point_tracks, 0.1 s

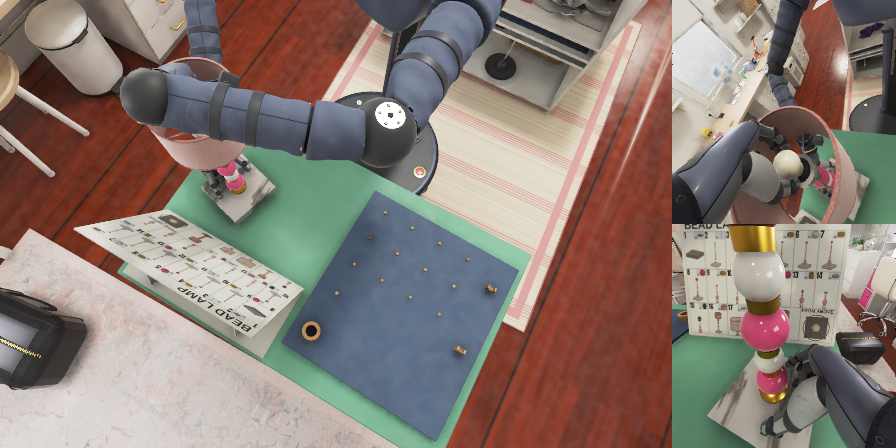R -269 -112 1122, 44 60 66, -64 73 -23, 59, tips 16 -4 124, 15 97 126, 6 43 75, -10 41 66, -22 39 59. L -255 -207 781, -1 30 95, 25 92 -29, 38, tips 16 -20 124, 24 -72 126, 6 -73 125, -11 -43 56, -22 -42 51. Base. Camera 1081, 0 -30 -95
0: (201.8, 146.9, 1.042)
1: (242.2, 169.5, 1.131)
2: (220.9, 190.9, 1.112)
3: (0.016, -0.004, 0.124)
4: (0.015, 0.097, 0.126)
5: (0.006, 0.043, 0.075)
6: (-0.010, 0.041, 0.066)
7: (-0.022, 0.039, 0.059)
10: (170.6, 65.6, 0.666)
11: (196.6, 122.2, 0.772)
12: (191.7, 95.3, 0.789)
13: (0.016, -0.020, 0.124)
14: (0.024, -0.072, 0.126)
15: (0.006, -0.073, 0.125)
16: (-0.011, -0.043, 0.056)
17: (-0.022, -0.042, 0.051)
base: (0.000, 0.000, 0.000)

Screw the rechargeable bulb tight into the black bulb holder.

0: (203.6, 148.1, 1.054)
1: (242.9, 170.3, 1.144)
2: (222.4, 191.2, 1.126)
3: (0.004, -0.003, 0.124)
4: (0.014, 0.095, 0.126)
7: (-0.021, 0.039, 0.059)
10: (169.3, 66.7, 0.668)
11: (189.7, 119.6, 0.776)
12: (197.1, 99.4, 0.788)
13: (0.016, -0.041, 0.119)
14: (0.023, -0.062, 0.124)
15: (0.006, -0.063, 0.122)
16: (-0.010, -0.043, 0.056)
17: (-0.021, -0.041, 0.051)
